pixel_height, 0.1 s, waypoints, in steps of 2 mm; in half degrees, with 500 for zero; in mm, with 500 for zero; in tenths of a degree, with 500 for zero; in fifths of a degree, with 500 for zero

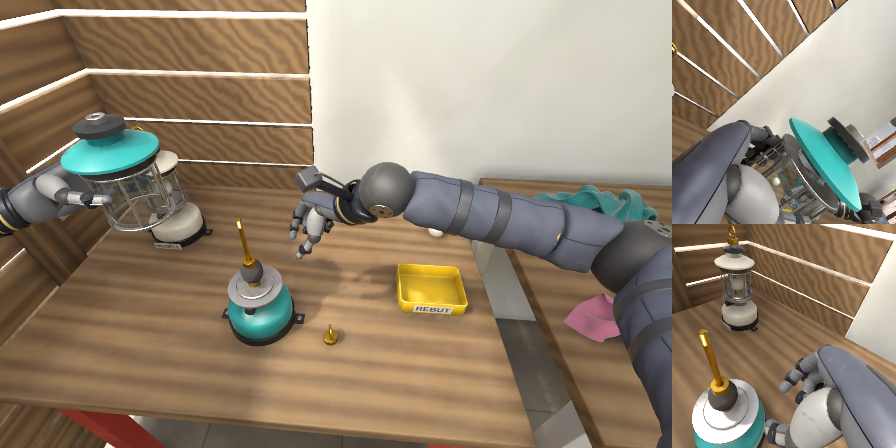R -70 406 416, -47 87 -15, -32 -1 95, 20, tips 15 22 124, 15 71 125, 6 43 75, -10 41 66, -22 39 60. L -312 259 393, 100 0 -10, -10 6 -99, 73, tips 15 -4 124, 20 -92 125, 4 -91 125, -13 -90 121, -29 -93 108. Base. Head -9 41. Camera 1368, 0 66 75, 100 0 0

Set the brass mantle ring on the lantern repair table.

R268249476501497499501t500500500i500500500m500500500r500500499l501501499 L117179555500500500486t504455491i500525499m500513499r501506500l501500500 B500500500 E501500
